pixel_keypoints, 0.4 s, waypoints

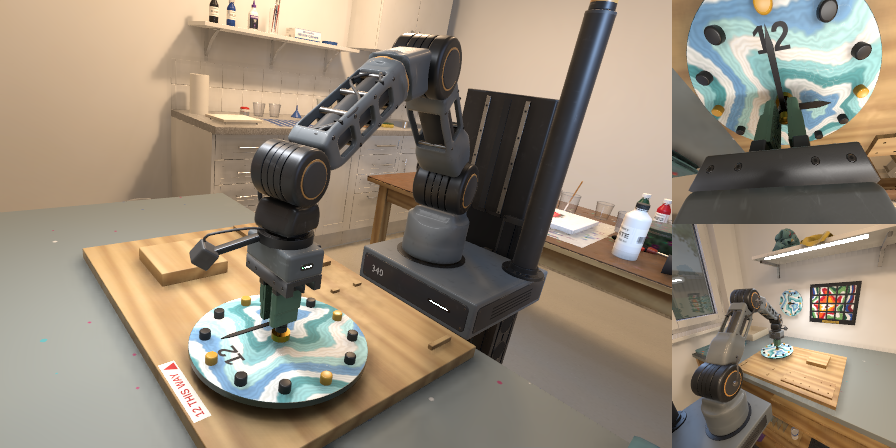R -75 115 562, -12 93 34, -64 -33 69, 12. Base. Camera 393, 12 -93 -33

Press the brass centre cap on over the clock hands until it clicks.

R450505501451642494434619508 B500500500
